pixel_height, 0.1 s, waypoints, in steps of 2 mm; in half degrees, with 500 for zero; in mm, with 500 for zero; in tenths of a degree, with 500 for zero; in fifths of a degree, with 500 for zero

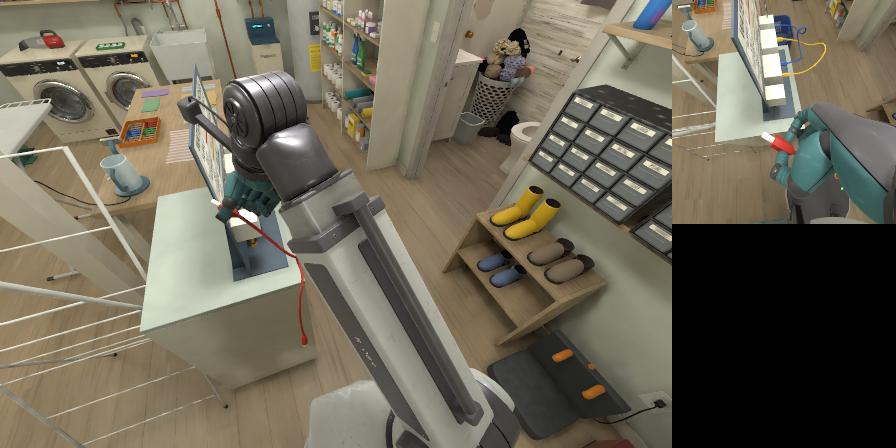R -183 335 306, -54 75 -38, 13 52 84, 0, tips 18 35 104, 21 60 102, 7 33 70, -8 29 63, -17 31 56. Base. Head 0 49. Camera 1682, 0 75 66, 100 0 0

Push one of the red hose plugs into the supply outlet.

R229219674501501500500t502512494i501490494m500500500r499500498l500500500 B500501500 E501495
